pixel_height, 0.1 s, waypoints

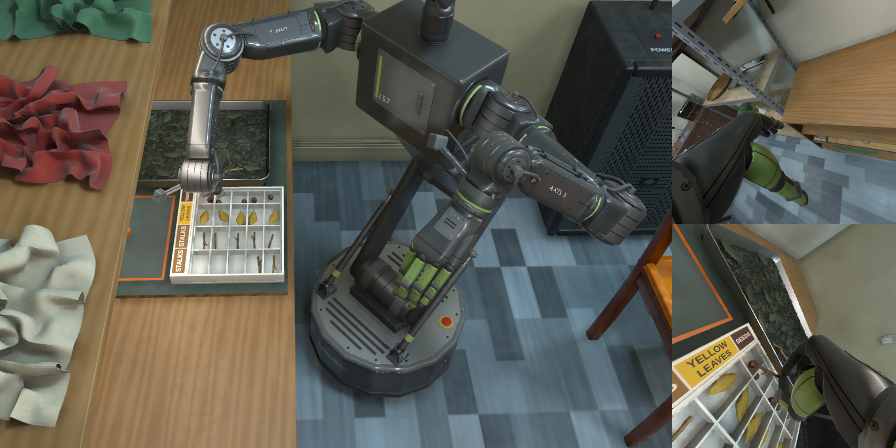R -220 1151 1069, 33 92 21, -33 -10 94, 0, tips 17 37 106, 19 53 108, 6 44 66, -10 41 60, -21 40 54. L 182 846 616, 0 100 0, 73 0 69, 96, tips 15 12 123, 21 -106 124, 4 -106 125, -13 -107 122, -28 -104 102. Base. Camera 1231, 4 77 64, 100 -5 0

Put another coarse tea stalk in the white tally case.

R211203080506443495500t500502499i500498498m500500500r500500500l500500500 L424271384500500500500 B501500500
